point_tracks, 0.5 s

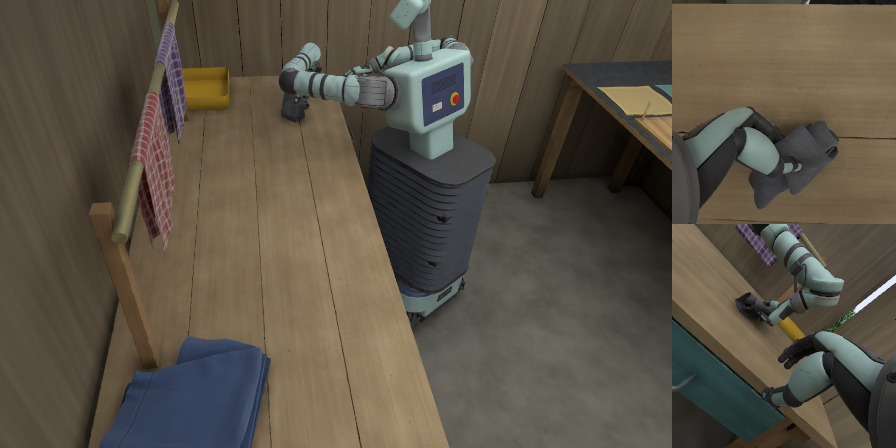R 66 -592 2256, -45 72 53, -88 -25 -40, 40, tips 13 13 104, 18 66 105, 4 66 105. L -156 -493 2156, -48 85 -23, -25 -38 -89, 8, tips 12 -19 105, 18 -39 104, 4 -41 106. Base. Camera 1893, 4 -75 -66
0: (363.7, 60.7, 2.192)
1: (356.4, 87.8, 2.268)
2: (344.3, 82.8, 2.244)
3: (0.013, 0.013, 0.104)
4: (0.018, 0.066, 0.105)
5: (0.004, 0.066, 0.105)
10: (311.2, 80.2, 2.184)
11: (295.9, 101.2, 2.144)
12: (298.0, 105.1, 2.168)
13: (0.012, -0.019, 0.105)
14: (0.018, -0.039, 0.104)
15: (0.004, -0.041, 0.106)
base: (0.000, 0.000, 0.000)

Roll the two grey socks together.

0: (363.7, 60.7, 2.192)
1: (356.5, 87.8, 2.268)
2: (344.2, 82.8, 2.244)
3: (0.013, 0.012, 0.105)
5: (0.004, 0.066, 0.106)
10: (312.1, 81.0, 2.191)
11: (297.2, 102.4, 2.154)
12: (298.7, 105.2, 2.172)
13: (0.018, -0.062, 0.085)
14: (0.014, -0.017, 0.090)
15: (0.005, -0.027, 0.097)
